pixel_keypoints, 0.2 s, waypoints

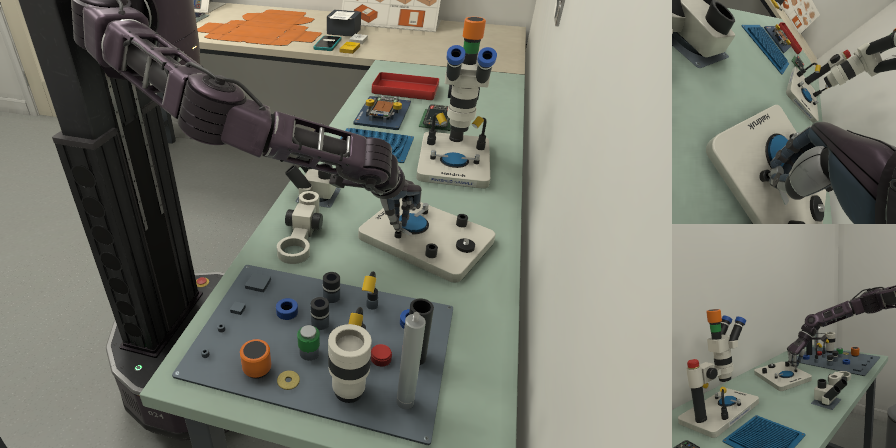R 121 -4 1028, 17 85 50, 46 -52 72, 3, tips 12 30 104, 21 46 106, 5 45 105, -8 36 47, -18 35 43. Base. Camera 651, 0 -81 -59

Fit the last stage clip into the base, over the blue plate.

R553414501559500503562494499t502513496i497489495m500496498r500500500l500500500 B500500500
